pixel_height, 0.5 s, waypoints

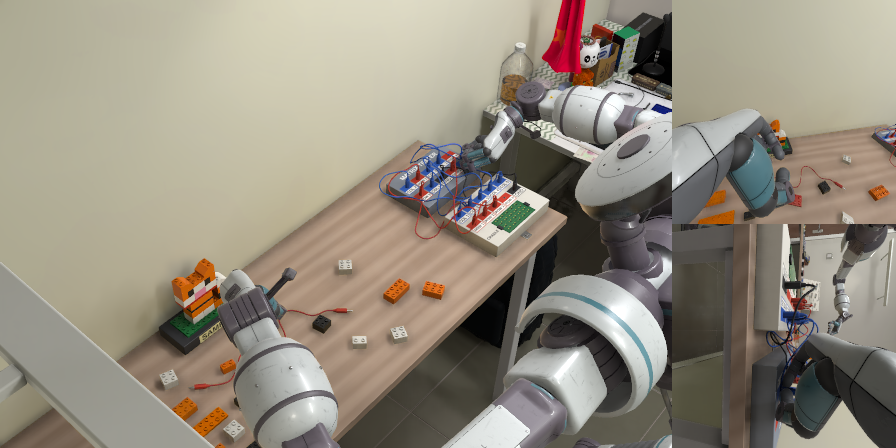R 320 1511 1876, -83 55 13, -21 -9 -97, 0, tips 23 45 133, 27 69 136, 9 55 79. L -150 1283 1154, 39 82 43, 74 0 -67, 6, tips 24 -40 133, 26 -77 135, 9 -55 93. Camera 1560, -1 68 73, 100 1 0

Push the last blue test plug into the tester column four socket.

R459159050500500500506t501495500i499509499m500499514 L267301277500500500501t500501500i500500500m500500500
